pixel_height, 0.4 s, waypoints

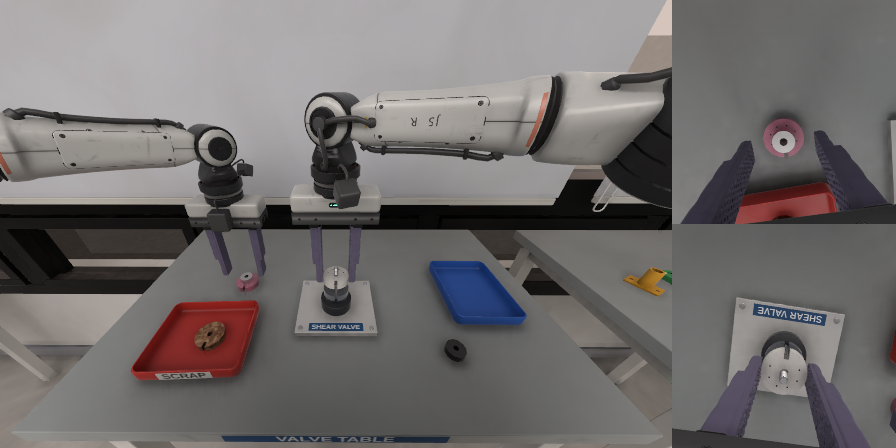R 0 291 310, 0 100 0, -100 0 0, 47. L -201 334 373, 0 100 0, 100 0 -1, 65. Base. Camera 383, 0 51 86, 100 0 0

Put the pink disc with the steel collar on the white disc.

R335279075500500500490 L246278016500500500500 B500500500
